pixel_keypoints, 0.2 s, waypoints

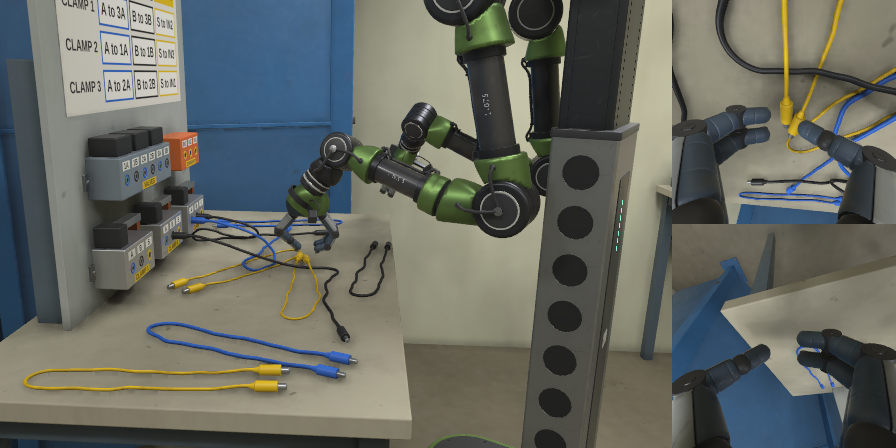R 141 -83 1647, -39 87 31, -22 24 -95, 26, tips 0 -22 129, 12 21 131, -12 21 131. L -62 57 1296, -2 90 43, -100 2 -9, 26, tips 0 22 129, 12 -21 130, -12 -21 130. Base. Camera 405, 1 -97 -25

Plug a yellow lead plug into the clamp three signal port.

R568396500551452502548456498t500500500i500501500m500501500 L475470506465546501482545504t500500500i500500500m500500500
